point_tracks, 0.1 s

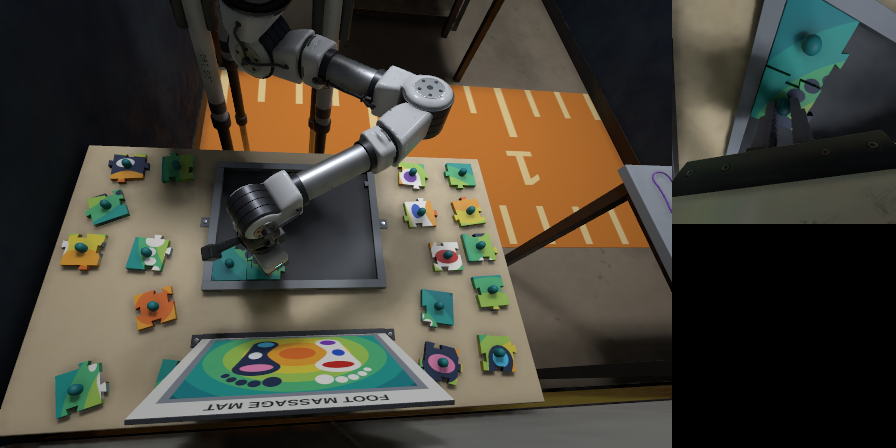R -149 76 697, -12 42 90, -61 -74 27, 17. Base. Camera 711, 12 -43 -89
0: (258.8, 237.4, 0.590)
1: (268.3, 266.4, 0.693)
2: (258.5, 252.8, 0.702)
base: (0.000, 0.000, 0.000)

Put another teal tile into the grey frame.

0: (259.0, 238.4, 0.594)
1: (270.4, 270.0, 0.695)
2: (256.7, 250.9, 0.708)
